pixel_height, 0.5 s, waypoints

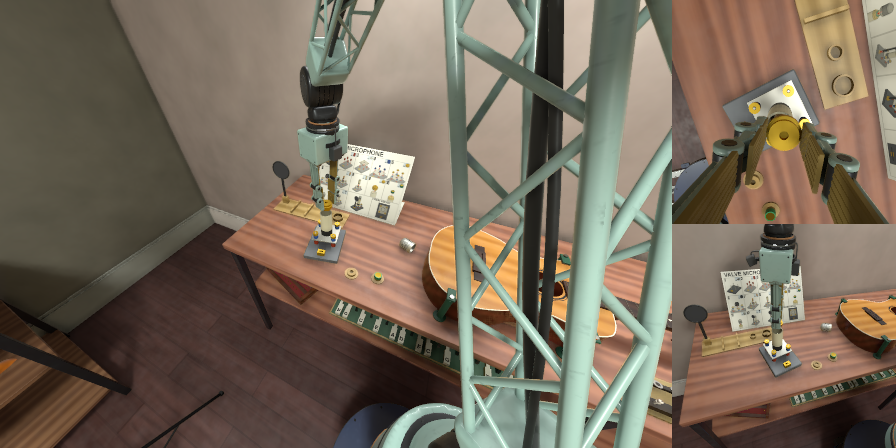R -34 451 626, 0 100 2, 73 -2 68, 41. Base. Head -5 42. Camera 653, 0 67 74, 100 0 0

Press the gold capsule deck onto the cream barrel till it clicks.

R324202191498505501491 B500500500
